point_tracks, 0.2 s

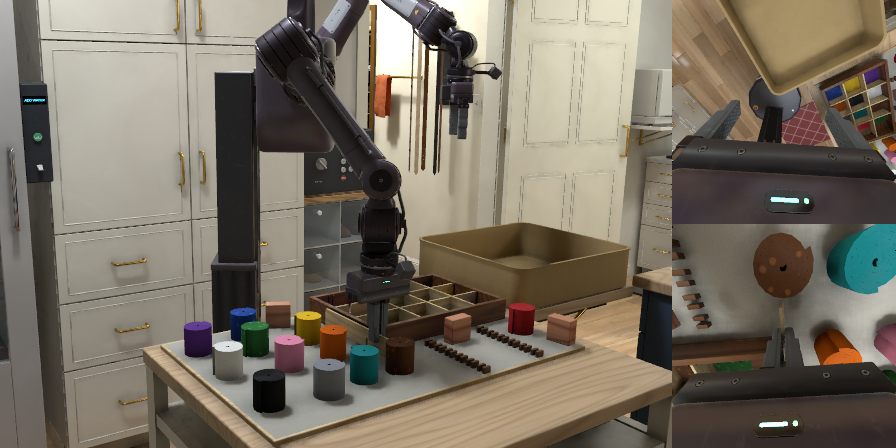R 74 202 1340, -1 98 21, -83 10 -55, 3. L 299 -226 1810, -1 98 21, 2 21 -98, 110. Base. Camera 523, 1 -98 -21
0: (377.5, 270.1, 1.315)
1: (380.8, 332.5, 1.347)
2: (370.7, 334.8, 1.334)
10: (458.9, 81.4, 1.785)
11: (461.4, 133.5, 1.747)
12: (451.9, 128.8, 1.874)
base: (0.000, 0.000, 0.000)

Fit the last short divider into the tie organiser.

0: (378.3, 253.2, 1.309)
1: (380.9, 316.3, 1.340)
2: (372.1, 318.2, 1.329)
10: (458.6, 81.3, 1.786)
11: (461.2, 133.3, 1.747)
12: (451.7, 128.8, 1.874)
